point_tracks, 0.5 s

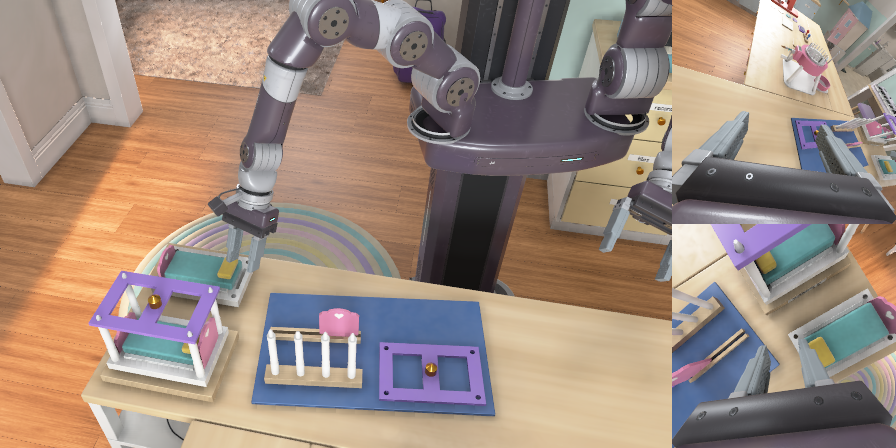R -182 70 1200, -21 89 40, -85 -37 38, 41. L 496 58 1013, -46 87 -15, -89 -46 2, 94. Base. Camera 1007, 0 -73 -69
0: (251.7, 203.2, 1.153)
1: (254.7, 264.8, 1.189)
2: (230.1, 252.7, 1.212)
10: (662.8, 195.1, 1.030)
11: (604.2, 242.1, 1.014)
12: (665.9, 274.1, 1.012)
base: (0.000, 0.000, 0.000)

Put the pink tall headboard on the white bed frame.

0: (285.3, 218.7, 1.098)
1: (276.1, 280.4, 1.138)
2: (260.5, 262.9, 1.170)
10: (662.8, 195.0, 1.031)
11: (604.2, 241.9, 1.014)
12: (665.9, 274.0, 1.012)
